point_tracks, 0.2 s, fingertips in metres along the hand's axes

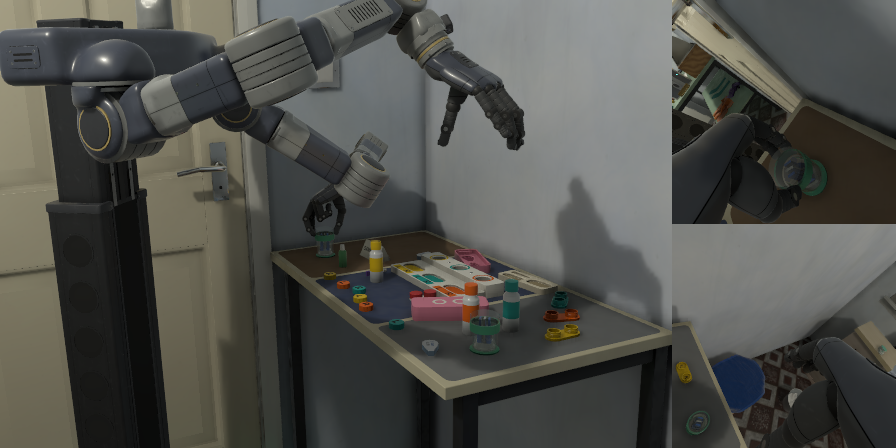R 218 -129 1067, 10 95 28, 84 7 -54, 96, tips 15 -12 123, 21 106 124, 4 106 125, -13 107 122, -28 104 102. L -23 15 1801, 2 98 17, 100 -2 0, 42, tips 15 -24 124, 23 -82 128, 5 -80 126, -10 -43 56, -22 -42 50. Base. Camera 495, -4 -97 -23
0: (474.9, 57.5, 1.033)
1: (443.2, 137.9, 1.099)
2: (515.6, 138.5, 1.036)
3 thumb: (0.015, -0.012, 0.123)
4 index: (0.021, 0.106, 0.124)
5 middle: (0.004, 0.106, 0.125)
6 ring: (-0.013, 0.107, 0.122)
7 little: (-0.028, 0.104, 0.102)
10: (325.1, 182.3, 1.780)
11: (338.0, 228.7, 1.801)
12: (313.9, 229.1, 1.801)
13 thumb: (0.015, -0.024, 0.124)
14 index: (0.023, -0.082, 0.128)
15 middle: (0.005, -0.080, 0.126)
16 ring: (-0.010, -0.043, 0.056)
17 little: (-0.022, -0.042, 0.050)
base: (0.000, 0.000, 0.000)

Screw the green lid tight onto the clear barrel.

0: (474.9, 57.7, 1.033)
1: (443.1, 138.0, 1.099)
2: (515.6, 138.6, 1.036)
10: (325.2, 183.5, 1.780)
11: (335.3, 229.9, 1.801)
12: (316.9, 230.2, 1.801)
13 thumb: (0.016, -0.060, 0.110)
14 index: (0.022, -0.075, 0.128)
15 middle: (0.005, -0.048, 0.114)
